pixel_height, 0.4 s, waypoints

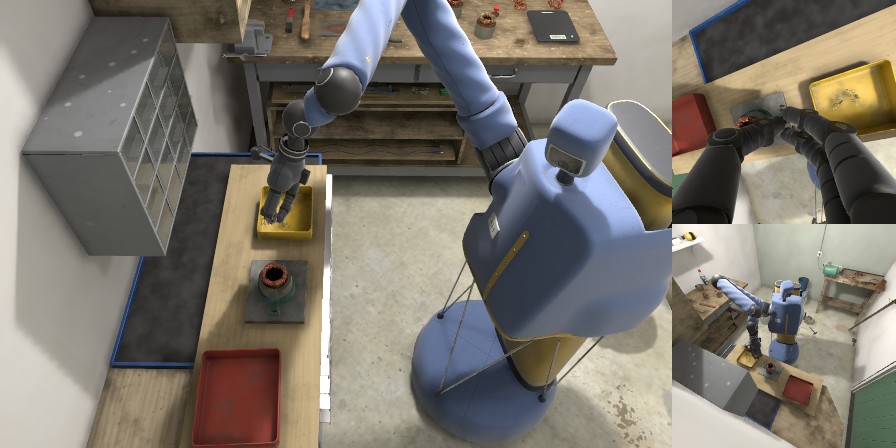R -143 946 763, -29 95 -15, 34 24 91, 0, tips 0 -10 176, 15 7 178, -15 6 177. Camera 1143, 0 79 61, 100 0 0

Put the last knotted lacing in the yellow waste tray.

R274196157511481505501t500505498i500495498m500497499
